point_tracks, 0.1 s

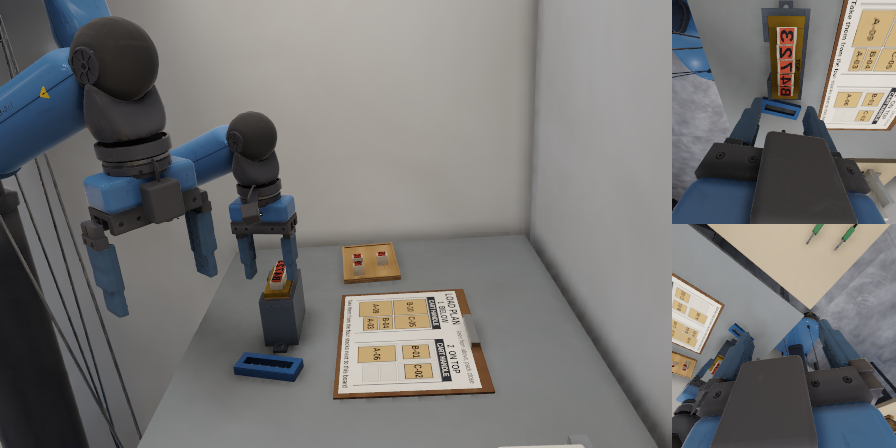R -179 60 613, 9 93 36, -70 32 -64, 94. L -107 75 970, 9 93 36, 97 0 -24, 60. Base. Camera 557, -9 -93 -36
0: (138.2, 169.5, 0.569)
1: (208.3, 261.0, 0.649)
2: (110.4, 302.9, 0.576)
10: (260.3, 200.1, 0.927)
11: (293.3, 269.4, 0.961)
12: (247.4, 268.4, 0.980)
base: (0.000, 0.000, 0.000)

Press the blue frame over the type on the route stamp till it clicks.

0: (138.0, 169.9, 0.568)
1: (208.2, 261.3, 0.649)
2: (110.3, 303.3, 0.576)
10: (255.8, 212.4, 0.906)
11: (285.2, 287.1, 0.927)
12: (247.7, 277.4, 0.972)
